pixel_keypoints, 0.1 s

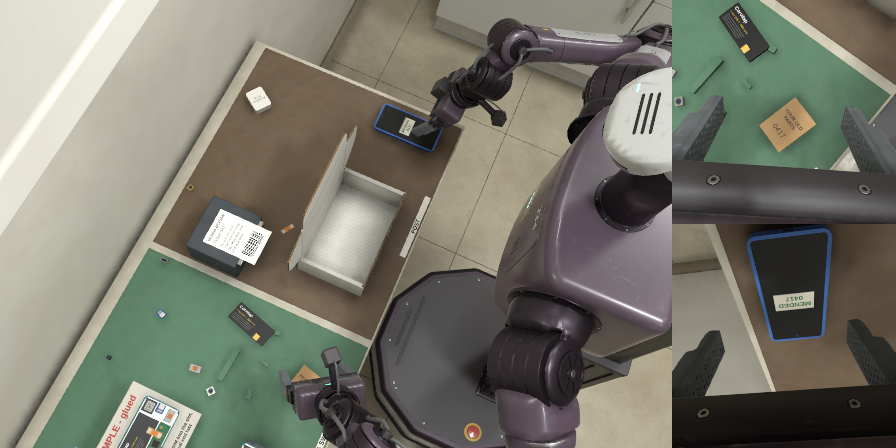R 196 -240 1439, -43 14 89, -43 84 -34, 96. L -40 259 1172, -30 -17 94, 95 -9 29, 92. Base. Camera 1345, 5 -35 -94

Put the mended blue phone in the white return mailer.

R624305500 L499763515505709514449749514 B500500500
